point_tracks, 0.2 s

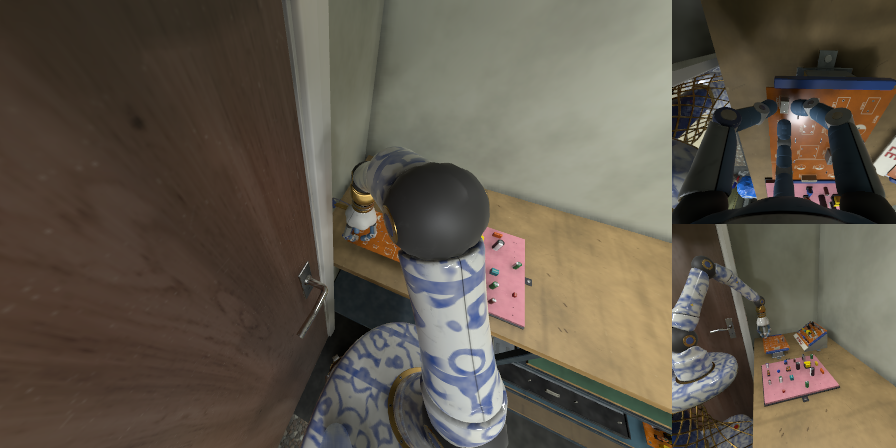R 70 36 749, -1 58 82, 81 -47 34, 19, tips 0 -18 147, 15 9 147, -15 9 147. Base. Camera 678, 0 -59 -81
0: (360.3, 211.0, 0.651)
1: (351.9, 237.1, 0.742)
2: (361.5, 231.2, 0.756)
3: (0.000, -0.018, 0.147)
4: (0.015, 0.009, 0.147)
5: (-0.015, 0.009, 0.147)
base: (0.000, 0.000, 0.000)

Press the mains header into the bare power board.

0: (362.1, 205.9, 0.650)
1: (353.8, 233.3, 0.740)
2: (363.4, 227.4, 0.754)
4: (0.016, 0.009, 0.146)
